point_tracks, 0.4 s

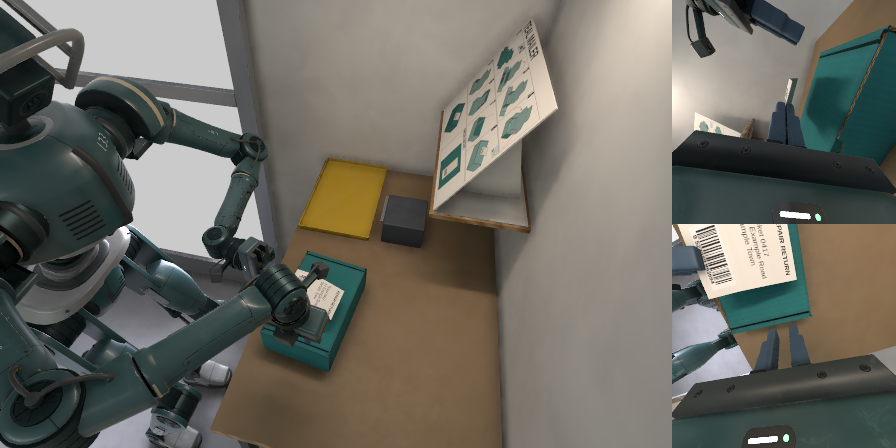R -64 210 767, 9 54 84, 93 26 -27, 16. L -96 122 859, 85 38 -36, 0 69 72, 0. Base. Camera 1637, 0 -70 -72
0: (290.3, 310.8, 0.667)
1: (293.3, 330.3, 0.772)
2: (310.2, 336.6, 0.762)
10: (246.6, 257.1, 0.903)
11: (290.3, 283.0, 0.866)
12: (289.6, 277.4, 0.852)
base: (0.000, 0.000, 0.000)

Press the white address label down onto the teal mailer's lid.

0: (290.7, 310.3, 0.667)
1: (293.6, 329.9, 0.772)
2: (310.4, 336.1, 0.763)
10: (247.7, 265.3, 0.922)
11: (290.6, 290.9, 0.886)
12: (289.9, 285.6, 0.872)
